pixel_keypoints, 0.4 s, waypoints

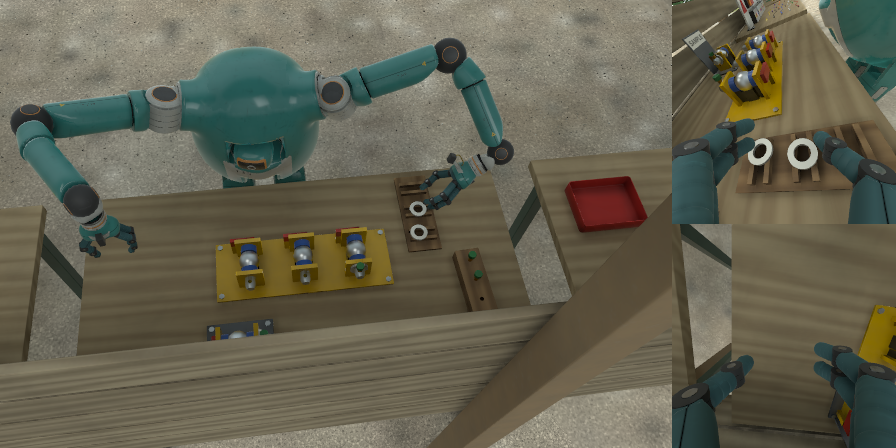R -563 63 1503, -3 49 87, 95 -25 17, 66, tips 0 -42 146, 12 41 147, -12 41 147. L 264 -85 1716, -82 49 31, -9 -64 77, 64, tips 0 42 145, 12 -40 147, -12 -40 146. Base. Camera 1558, 2 -49 -87

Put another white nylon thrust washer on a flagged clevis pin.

R263501500260542500297528500t500500500i500501500m500501500 L629429523588442513598475524t500500500i500500500m500500501 B500500500
